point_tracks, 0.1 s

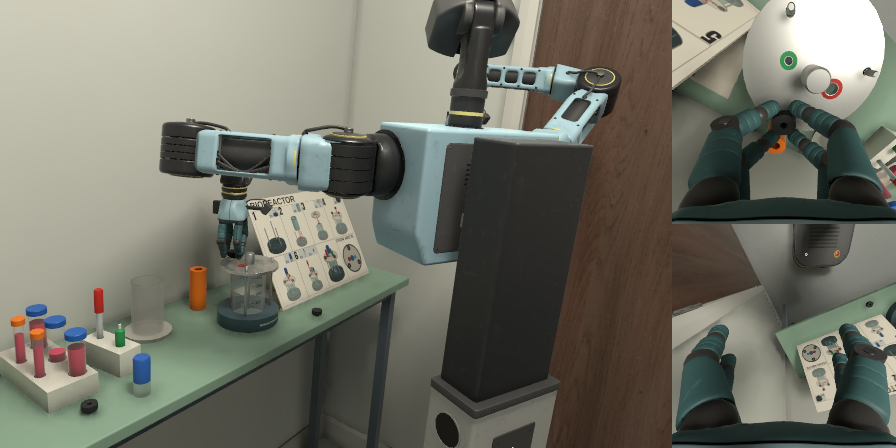R 324 -174 1353, -8 97 24, -86 6 -51, 112, tips 19 -66 131, 19 66 131, -19 66 131, -19 -66 131. L -252 66 1226, -8 97 24, -4 24 -97, 9, tips 19 13 131, 19 -12 131, -19 -12 131, -19 12 131. Base. Camera 546, 8 -97 -24
0: (461.7, 112.7, 1.324)
1: (473.1, 158.4, 1.387)
2: (437.1, 158.0, 1.320)
3: (0.019, -0.066, 0.131)
4: (0.019, 0.066, 0.131)
5: (-0.019, 0.066, 0.131)
6: (-0.019, -0.066, 0.131)
10: (233.0, 202.1, 1.197)
11: (230.2, 251.9, 1.212)
12: (233.0, 248.5, 1.240)
13: (0.019, 0.013, 0.131)
14: (0.019, -0.012, 0.131)
15: (-0.019, -0.012, 0.131)
16: (-0.019, 0.012, 0.131)
base: (0.000, 0.000, 0.000)

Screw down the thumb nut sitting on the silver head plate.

0: (461.7, 112.7, 1.324)
1: (473.0, 158.4, 1.387)
2: (437.0, 158.0, 1.320)
10: (233.0, 202.1, 1.197)
11: (230.2, 252.2, 1.210)
12: (233.1, 248.4, 1.242)
13: (0.019, 0.014, 0.132)
14: (0.019, -0.015, 0.131)
15: (-0.019, -0.014, 0.131)
16: (-0.019, 0.013, 0.131)
